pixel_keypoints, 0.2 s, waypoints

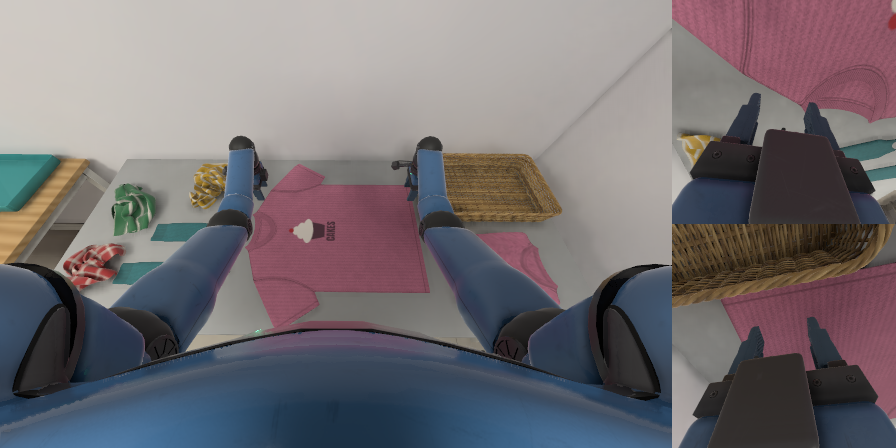R 302 -134 919, 0 50 87, -1 87 -50, 60. L -304 -136 921, 0 49 87, -1 87 -49, 60. Base. Head 0 60. Camera 1624, 0 -50 -87

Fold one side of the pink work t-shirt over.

R578429537569447532572469533 L419428537427468533429446532 B500500500
